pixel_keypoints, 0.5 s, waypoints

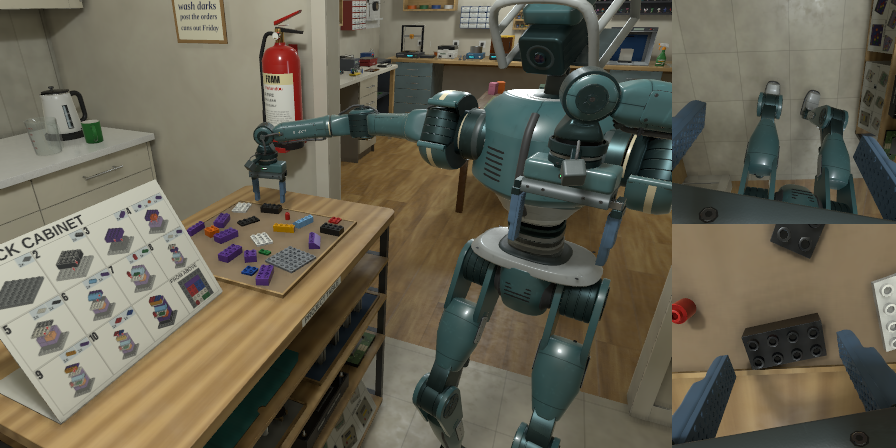R -212 -85 1480, 1 90 43, -97 -10 24, 76. L 316 27 660, 1 90 43, -77 -27 58, 110. Base. Camera 613, -1 -90 -43

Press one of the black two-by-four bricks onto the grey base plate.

R432419510 L735407500 B500500500
